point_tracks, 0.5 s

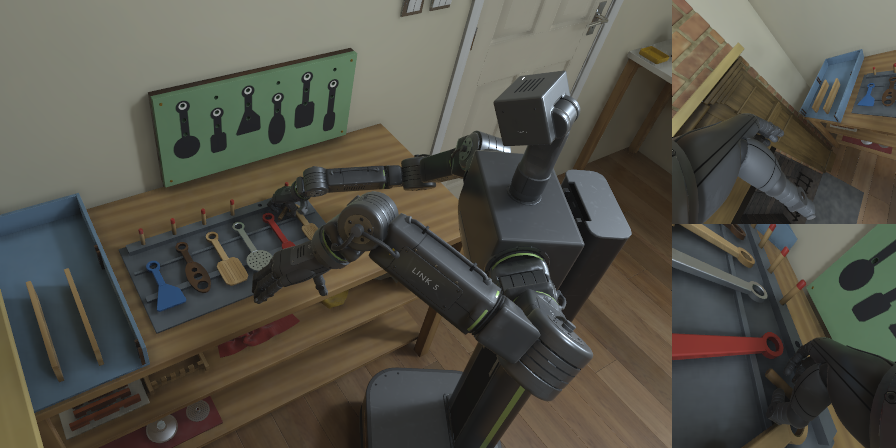R -163 -31 1777, -7 62 78, -94 -31 17, 12, tips 15 22 90, 14 57 92, 5 36 62, -8 34 56, -18 33 50. L -70 102 914, -10 69 71, 100 6 7, 81, tips 13 10 103, 18 -89 104, 3 -90 105, -11 -90 102, -24 -88 86. Base. Camera 1276, 10 -69 -71
0: (281.4, 186.8, 1.683)
1: (286.5, 214.6, 1.774)
2: (276.8, 211.4, 1.780)
3: (0.015, 0.022, 0.090)
4: (0.014, 0.057, 0.092)
5: (0.005, 0.036, 0.062)
6: (-0.008, 0.034, 0.056)
7: (-0.018, 0.033, 0.050)
10: (294.3, 236.4, 0.828)
11: (322.6, 289.7, 0.917)
12: (258.6, 286.2, 0.910)
13: (0.013, 0.010, 0.103)
14: (0.018, -0.089, 0.104)
15: (0.003, -0.090, 0.105)
16: (-0.011, -0.090, 0.102)
17: (-0.024, -0.088, 0.086)
base: (0.000, 0.000, 0.000)

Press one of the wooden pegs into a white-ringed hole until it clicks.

0: (281.5, 188.2, 1.687)
1: (286.7, 215.9, 1.778)
2: (276.9, 212.6, 1.783)
3: (0.014, 0.024, 0.091)
4: (0.014, 0.054, 0.092)
10: (294.4, 236.5, 0.828)
11: (322.6, 289.9, 0.917)
12: (258.6, 286.3, 0.910)
